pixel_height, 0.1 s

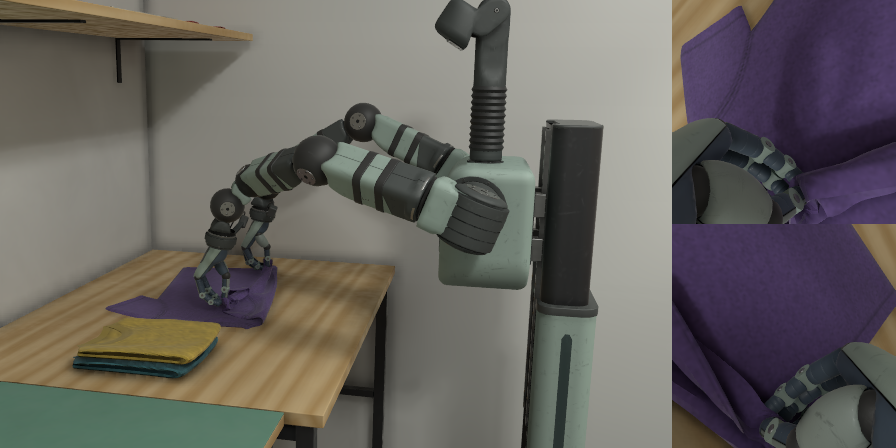R -171 471 1770, 47 88 -1, -88 47 2, 3, tips 10 35 102, 16 48 104, 3 52 104, -11 50 102. L -231 464 1476, 42 91 0, 91 -42 -2, 0, tips 13 -38 101, 19 -50 105, 4 -50 104, -11 -50 103. Base. Camera 497, 0 20 98, 100 -2 0

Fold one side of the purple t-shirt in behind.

R263263028500500500534t503478502i503517501m500512501r501509500 L221295035500500500537t499527503i499485500m500486501r500490500
